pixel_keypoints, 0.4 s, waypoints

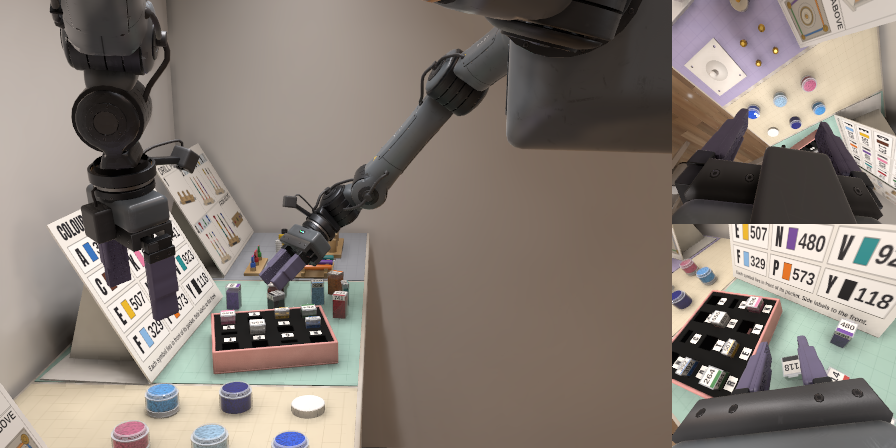R -125 109 1453, -65 70 -30, -57 -19 80, 37. L -223 74 834, 2 91 42, -69 -30 66, 94. Base. Camera 533, -1 -97 -24

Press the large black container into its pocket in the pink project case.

R477516507446585506430575505 L290451500 B500500500
